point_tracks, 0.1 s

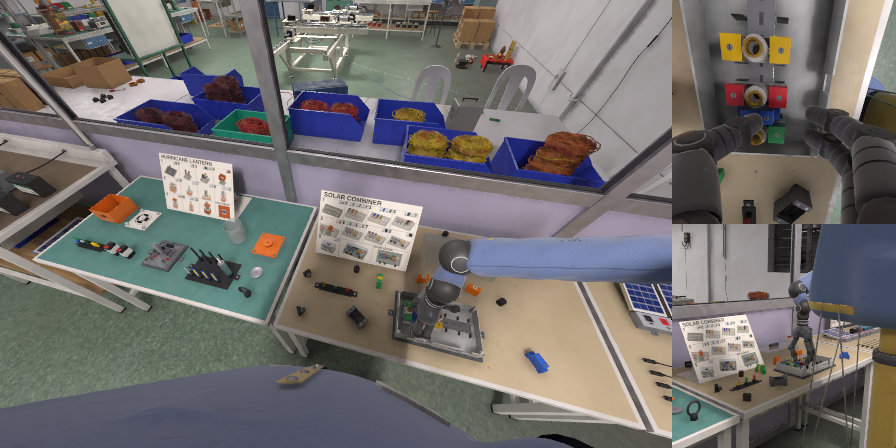R 291 339 799, 1 65 76, -25 74 -62, 49, tips 0 -36 176, 15 35 178, -15 35 178. Base. Camera 905, 0 -64 -77
0: (426.9, 306.0, 0.707)
1: (416.7, 308.7, 0.820)
2: (416.4, 328.1, 0.778)
3: (0.000, -0.036, 0.176)
4: (0.015, 0.035, 0.178)
5: (-0.015, 0.035, 0.178)
base: (0.000, 0.000, 0.000)

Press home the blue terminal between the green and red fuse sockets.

0: (425.9, 307.5, 0.716)
1: (415.9, 310.3, 0.828)
2: (415.6, 329.5, 0.785)
